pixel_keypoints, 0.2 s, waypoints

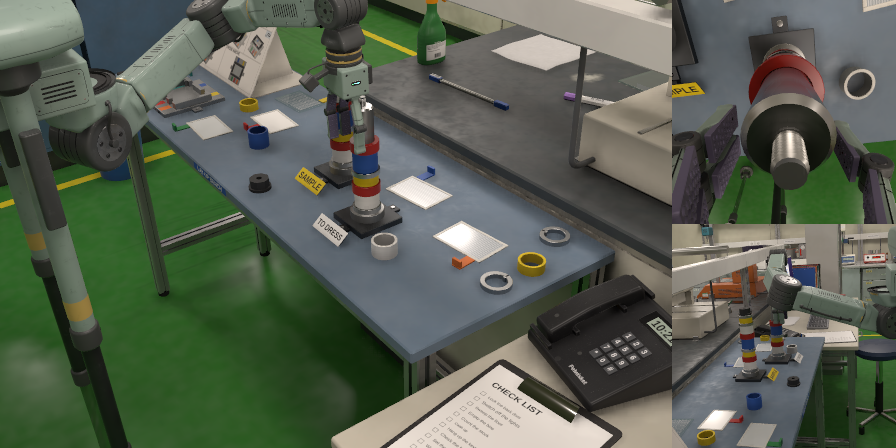R 24 -162 1470, 7 84 53, 43 46 -78, 72. Base. Camera 843, -6 -84 -53

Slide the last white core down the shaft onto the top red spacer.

R492280492486357492508385492
